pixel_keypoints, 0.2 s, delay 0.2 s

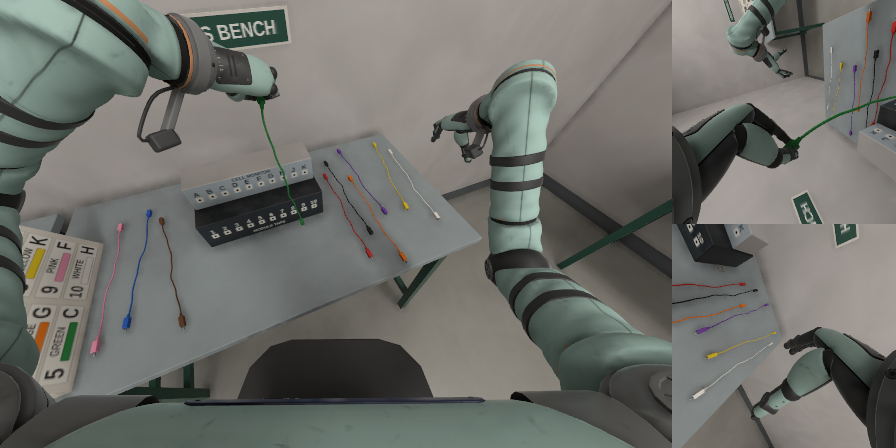R 274 -182 535, 34 37 86, -53 -68 50, 81, tips 13 -10 103, 18 89 104, 3 90 105. L -119 -200 350, -17 -29 94, -98 17 -12, 1, tips 12 -30 104, 13 -50 105, 5 -38 53. Base. Head 0 51. Camera 631, 0 -60 -80

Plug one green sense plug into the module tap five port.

R619323503630402502597370502t500500500i500500500 L407264505418309504429307503t503487495i502512495m500500500 B500500500 E501500
